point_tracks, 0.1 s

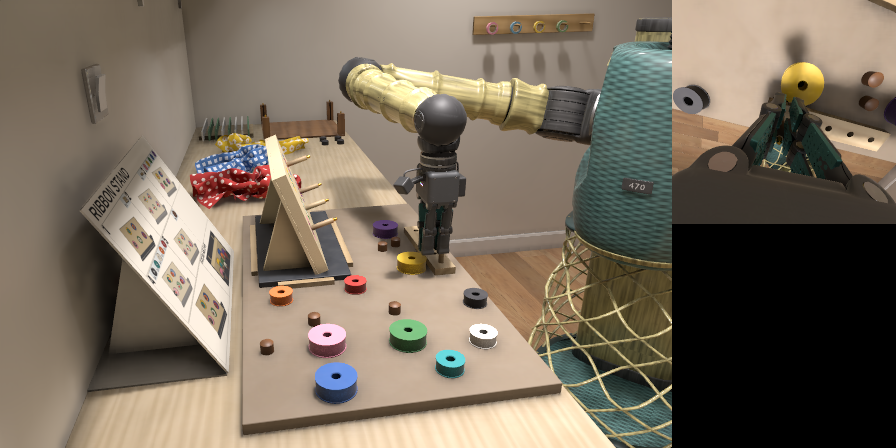R 183 36 995, 2 93 37, -16 -36 92, 8. Base. Camera 1262, -2 -93 -37
0: (436.0, 180.9, 0.950)
1: (435.2, 245.4, 0.982)
2: (430.3, 239.3, 1.008)
base: (0.000, 0.000, 0.000)

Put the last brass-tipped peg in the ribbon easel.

0: (436.2, 166.9, 0.944)
1: (431.9, 231.6, 0.979)
2: (428.4, 227.5, 0.997)
